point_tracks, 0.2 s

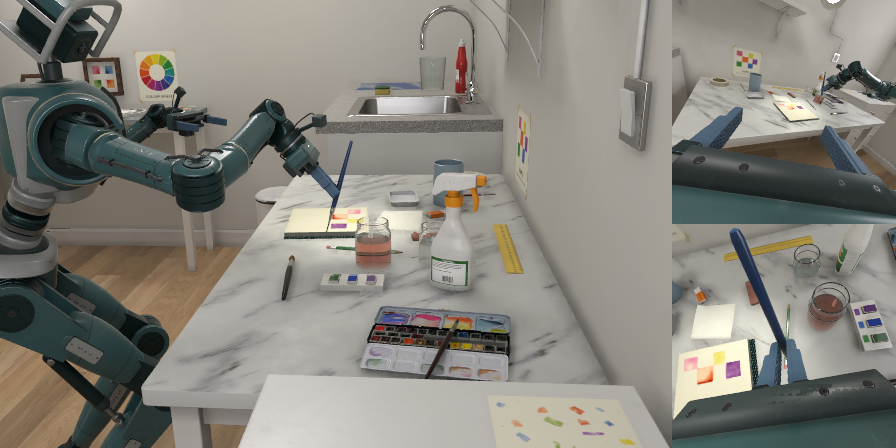R -6 -74 1420, 66 72 19, -5 30 -95, 9. L -374 -293 1933, 84 21 -49, -53 26 -80, 110. Base. Camera 507, -3 -95 -31
0: (294.8, 147.7, 1.397)
1: (332.4, 187.3, 1.434)
2: (331.7, 190.7, 1.406)
10: (178.8, 118.7, 1.992)
11: (192.7, 127.0, 1.880)
12: (223.1, 120.8, 1.985)
base: (0.000, 0.000, 0.000)

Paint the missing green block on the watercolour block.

0: (294.5, 143.2, 1.451)
1: (330.8, 181.9, 1.484)
2: (330.3, 184.1, 1.465)
10: (178.8, 118.8, 1.992)
11: (192.7, 127.1, 1.880)
12: (223.1, 120.8, 1.985)
